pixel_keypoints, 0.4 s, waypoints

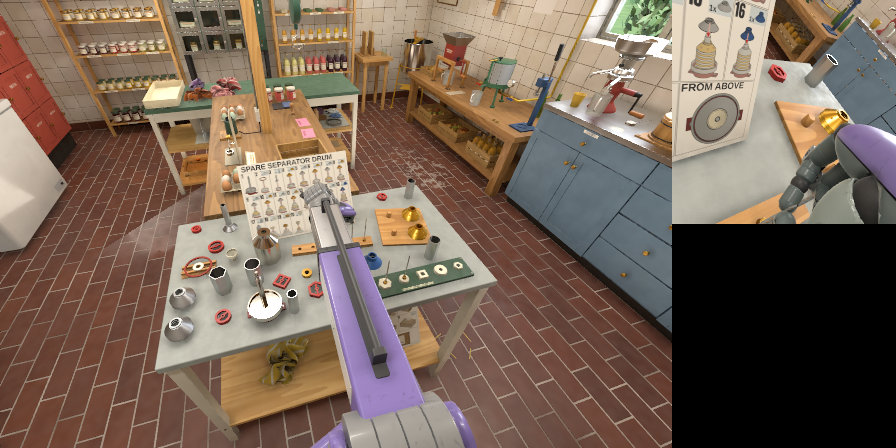R 15 7 1072, 0 74 67, 71 -48 52, 0, tips 17 39 103, 20 54 103, 6 32 76, -8 29 68, -17 31 59. Base. Camera 833, 0 -74 -67

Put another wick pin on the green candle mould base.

R503450478500494476506488482t501503498i500497498m500500498r500500498l500500500
